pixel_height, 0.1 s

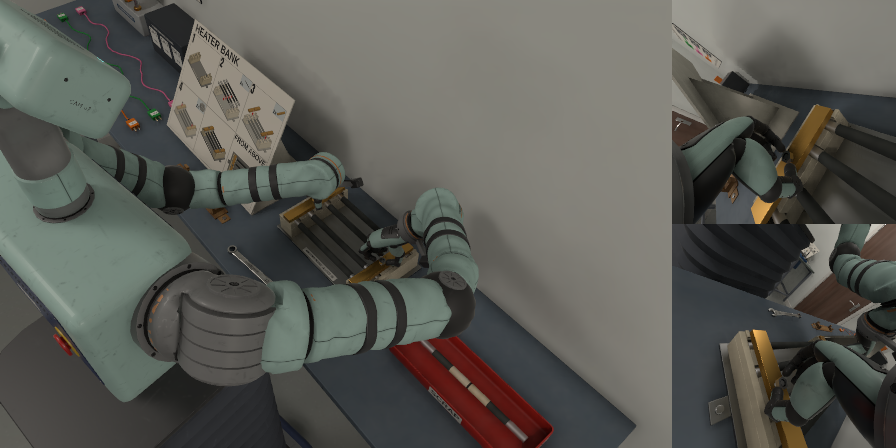R 82 951 686, 0 100 0, -96 0 29, 10, tips 15 23 91, 15 55 91, 5 36 62. L -64 950 859, 0 100 0, 39 0 -92, 10, tips 14 -23 91, 15 -56 91, 5 -37 62. Base. Camera 1011, -1 77 64, 100 1 0

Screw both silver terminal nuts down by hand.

R381262059500500500493t500505500i500495500m500500500 L313199061500500500493t500495500i500505501m500500499 B500500500
